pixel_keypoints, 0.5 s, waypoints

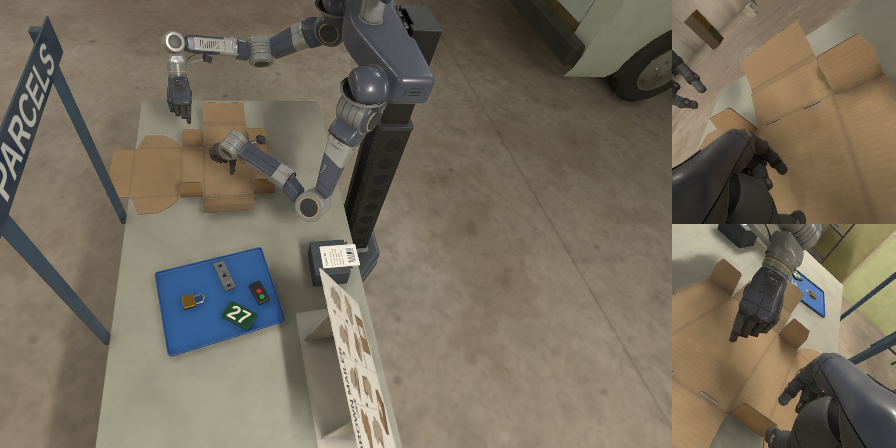R -515 -375 1405, -14 58 80, 22 81 -55, 14, tips 15 26 125, 15 67 125, 6 43 74, -10 40 66, -21 39 59. L -382 -207 1428, -15 58 80, 51 74 -44, 27, tips 15 -18 125, 15 -76 125, 6 -44 74, -10 -40 66, -21 -39 59. Base. Camera 1117, 15 -58 -80

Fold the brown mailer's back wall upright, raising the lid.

R346310513352345514352358511t500500500i500501501m500500501r500500500l500500500 L391382514395424515391413512t500500500i500500500m499500500r499500500l500500500 B500500500
